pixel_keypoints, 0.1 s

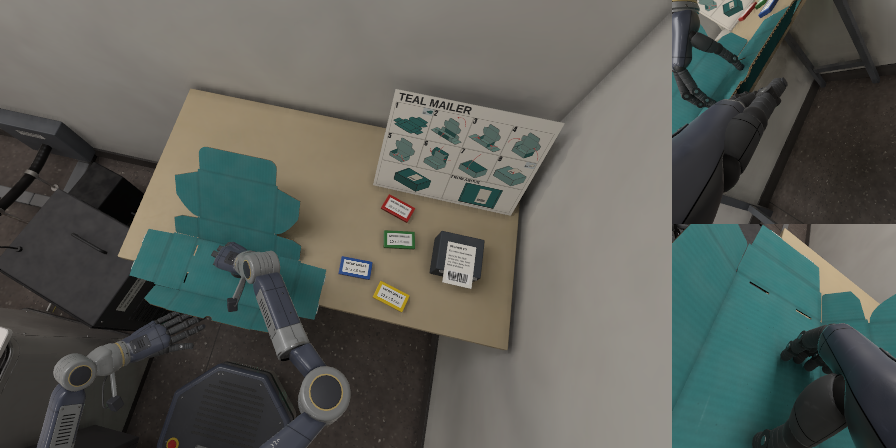R -280 129 1027, -1 31 95, -91 -40 12, 83, tips 15 -2 124, 21 93 126, 4 99 125, -13 97 121, -28 97 106. L -436 319 996, 15 22 96, -84 54 0, 28, tips 57 -103 74, 26 -140 101, 4 -153 103, -17 -143 100, -39 -119 90. Base. Camera 1883, 0 -32 -95

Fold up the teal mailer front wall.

R389555511415578510388560509t500509501i500498500m501496500r500500501l500500500 L310666475331669477344656479t499500500i500498497m500500499r499498497l499497496 B500500500
